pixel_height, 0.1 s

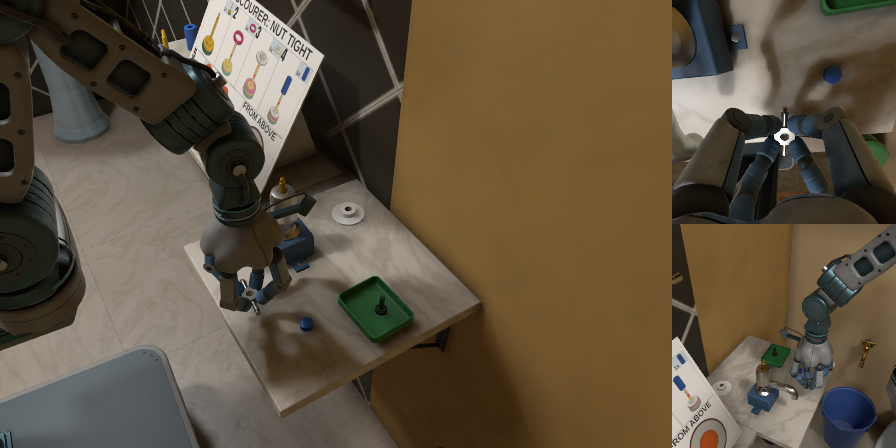R -120 655 535, 0 100 0, -32 0 -95, 18, tips 0 -17 157, 18 0 157, 0 20 157, -19 0 157. Camera 705, 1 69 72, 100 -1 0

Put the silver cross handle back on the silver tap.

R248264100500498500485t500514493i478500488m500479489r522500489
